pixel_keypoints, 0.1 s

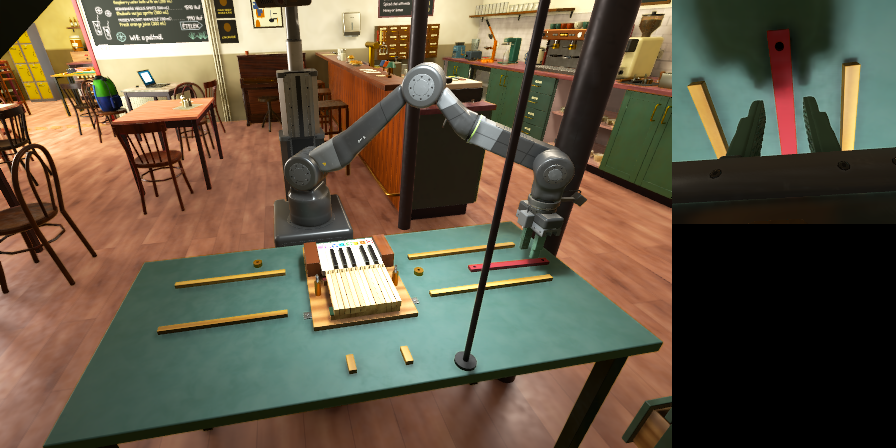R 513 67 921, 3 87 49, 12 49 -87, 34. Base. Camera 1323, -3 -87 -49

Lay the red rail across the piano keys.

R691483504674534503686552504 B500500500
